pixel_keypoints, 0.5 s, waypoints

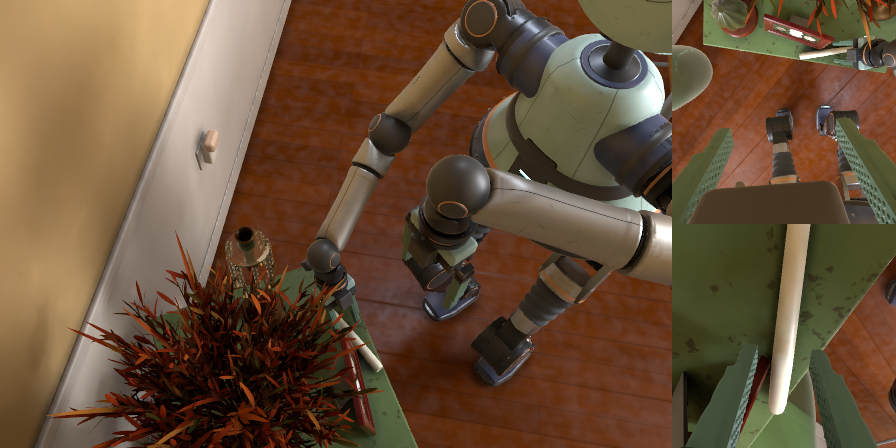R 26 228 1431, 22 72 66, 79 -53 31, 40. L 129 72 880, -1 49 87, -58 -71 40, 80. Camera 1934, 1 -49 -87

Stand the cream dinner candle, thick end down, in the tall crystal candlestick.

R502610516503672515524650514 L605515501569537501615617501
